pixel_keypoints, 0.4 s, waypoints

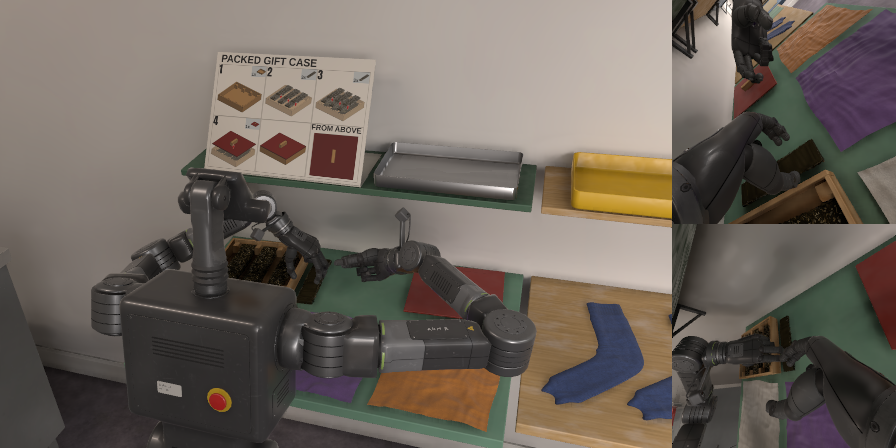R 18 93 1565, -97 15 22, 22 5 97, 63, tips 15 7 124, 24 86 125, 7 86 125, -10 40 66, -21 39 60. L -80 137 1698, 4 86 50, -97 -9 24, 50, tips 15 -14 125, 24 -79 125, 6 -79 126, -10 -40 66, -21 -39 59. Base. Camera 1788, -5 -86 -50

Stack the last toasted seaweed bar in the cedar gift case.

R557551492505550499512555493t500500500i500500501m500500500l500500500 L471513511462569511487573511t500500500i500500500m500500500r500500499l500500500
